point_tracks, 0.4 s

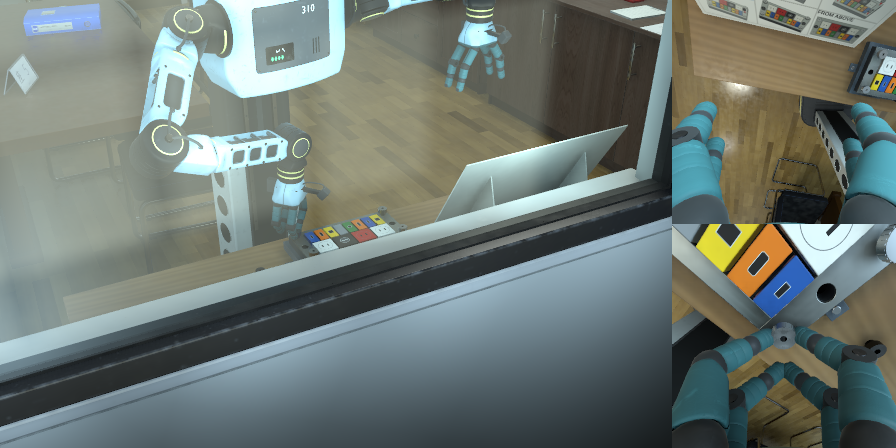R -107 13 1777, -6 85 53, -30 49 -82, 13, tips 17 -14 130, 19 14 131, -19 5 130, -19 -5 130. L 321 -338 1799, 3 86 51, -81 31 -50, 112, tips 19 66 131, 19 -66 131, -19 -66 131, -19 66 131. Base. Camera 966, -3 -86 -51
0: (289.2, 182.4, 1.714)
1: (290.4, 225.0, 1.791)
2: (285.4, 232.1, 1.764)
3: (0.017, -0.014, 0.130)
4: (0.019, 0.014, 0.131)
5: (-0.019, 0.005, 0.130)
6: (-0.019, -0.005, 0.130)
10: (477.8, 24.8, 1.738)
11: (453.3, 82.8, 1.766)
12: (494.5, 70.2, 1.831)
13: (0.019, 0.066, 0.131)
14: (0.019, -0.066, 0.131)
15: (-0.019, -0.066, 0.131)
16: (-0.019, 0.066, 0.131)
base: (0.000, 0.000, 0.000)

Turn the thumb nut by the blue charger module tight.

0: (289.4, 181.9, 1.714)
1: (290.4, 225.7, 1.786)
2: (286.2, 229.9, 1.770)
3: (0.019, 0.012, 0.116)
4: (0.017, -0.025, 0.103)
5: (-0.019, -0.029, 0.101)
6: (-0.019, 0.030, 0.101)
10: (477.6, 24.8, 1.738)
11: (453.3, 82.8, 1.766)
12: (494.4, 70.1, 1.831)
